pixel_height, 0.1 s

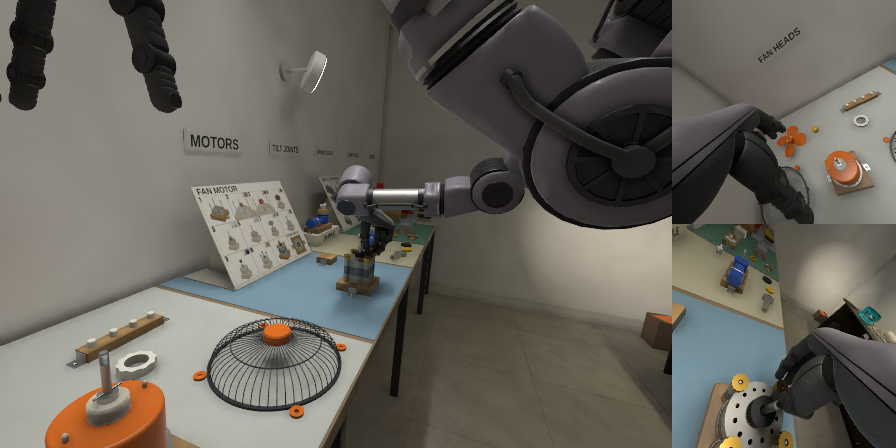R 117 254 890, -1 100 0, 73 1 68, 15, tips 14 32 124, 22 62 125, 5 63 125, -11 41 60, -27 38 55. L -164 -34 215, 0 100 0, 99 0 -16, 96, tips 15 12 123, 26 -105 124, 5 -106 125, -16 -106 122, -40 -102 103. Base. Camera 360, 1 20 98, 100 -5 0

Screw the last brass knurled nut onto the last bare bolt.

R371250105501445499503t501498500i500501500m500500500r500500499l500500500 L079089394 B500500500
